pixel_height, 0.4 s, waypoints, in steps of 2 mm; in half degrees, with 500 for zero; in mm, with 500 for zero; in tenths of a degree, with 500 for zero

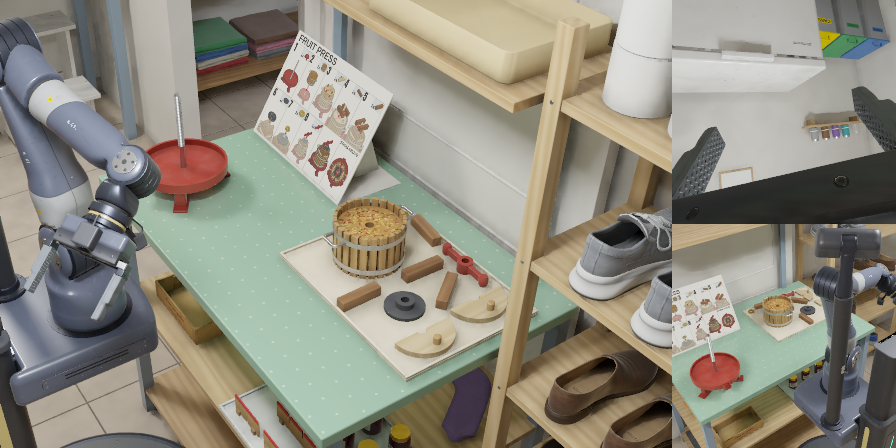R -391 894 1021, -39 56 -73, 91 13 -39, 110. Base. Camera 2093, 1 59 81, 100 -2 0

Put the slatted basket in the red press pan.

R128291572502532457500 B500500500
